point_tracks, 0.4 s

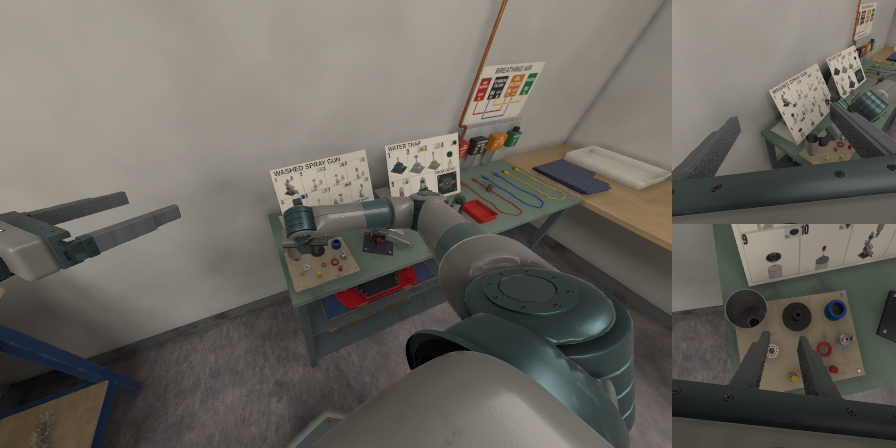R -92 86 771, -3 34 94, 100 -6 5, 40. L -346 -32 402, 36 -40 84, 93 20 -30, 128. Camera 687, 0 -73 -68
0: (304.7, 238.4, 0.658)
1: (299.4, 248.6, 0.769)
2: (316.9, 247.4, 0.773)
10: (46.1, 234.8, 0.301)
11: (172.1, 212.8, 0.380)
12: (116.1, 197.9, 0.424)

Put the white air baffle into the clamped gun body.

0: (301.3, 248.6, 0.679)
1: (296.5, 257.1, 0.790)
2: (313.5, 256.0, 0.794)
10: (45.9, 235.0, 0.301)
11: (171.9, 212.9, 0.380)
12: (115.9, 197.9, 0.424)
